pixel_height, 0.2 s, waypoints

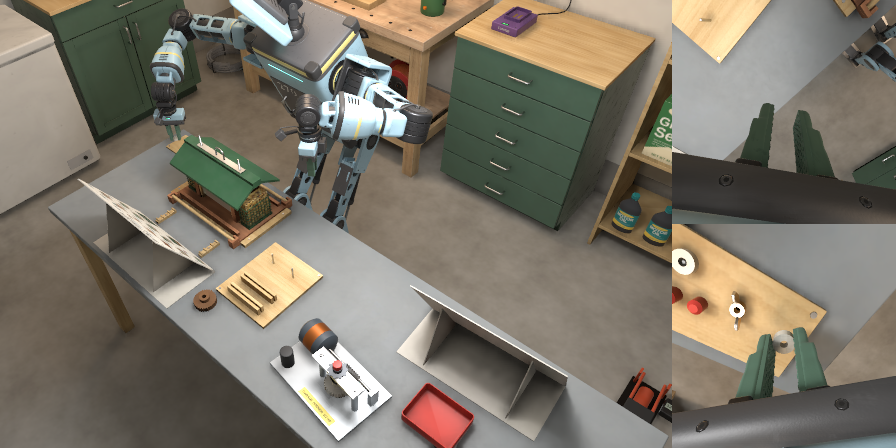R -679 1392 1859, 0 100 0, -100 0 -2, 19. L -101 1124 1326, 0 100 0, 18 0 98, 20. Base. Camera 1440, -2 72 70, 100 3 0

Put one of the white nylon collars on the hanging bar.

R175131086500497500491 L312168316 B500500500
